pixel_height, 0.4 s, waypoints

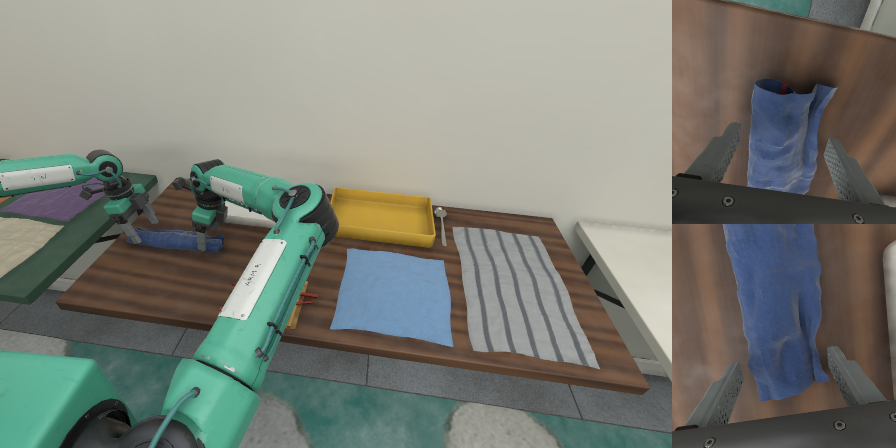R -341 658 761, -21 98 2, 13 0 99, 80. L -530 658 784, 21 98 -3, 13 0 99, 80. Base. Camera 698, 2 62 78, 100 -4 0

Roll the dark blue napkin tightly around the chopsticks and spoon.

R209241017500499499500 L147234017500500500500 B500500500
